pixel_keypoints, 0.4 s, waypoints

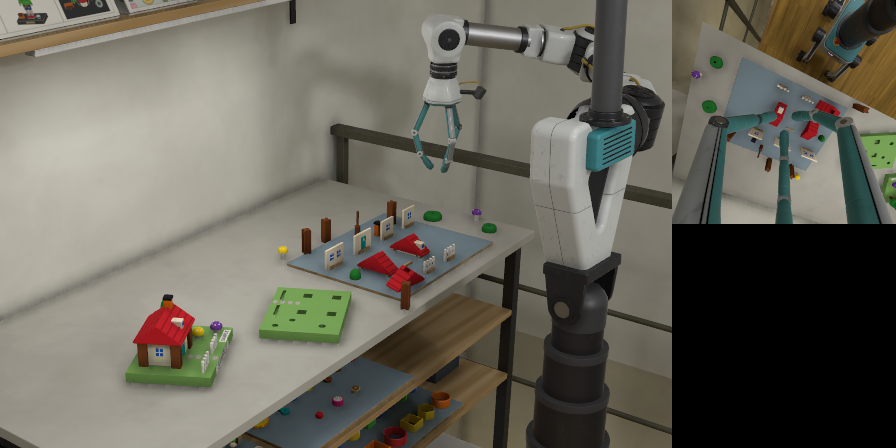R 234 -134 2392, 0 93 37, -66 28 -69, 27, tips 0 -20 199, 17 10 200, -17 10 200. Base. Camera 1001, 0 -93 -37

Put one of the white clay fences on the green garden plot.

R605333503608407501598414503t500499500i500500500m500500500 B488519500
